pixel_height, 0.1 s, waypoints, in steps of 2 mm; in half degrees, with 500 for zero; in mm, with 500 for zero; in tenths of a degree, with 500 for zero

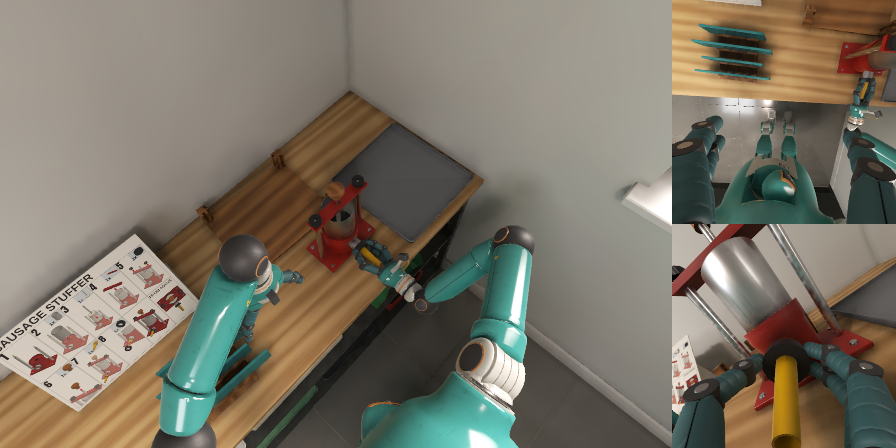R 9 1215 550, -73 -2 68, 57 54 62, 41, tips 0 -29 145, 12 29 146, -12 31 146. L -174 850 270, 0 100 0, 69 0 73, 126, tips 0 75 145, 12 -74 147, -12 -74 147. Base. Camera 2076, -5 88 46, 100 6 0

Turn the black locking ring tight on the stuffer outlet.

R361249430499500500486t500501500i500499499m500499500 L271304613500500500500 B500500500
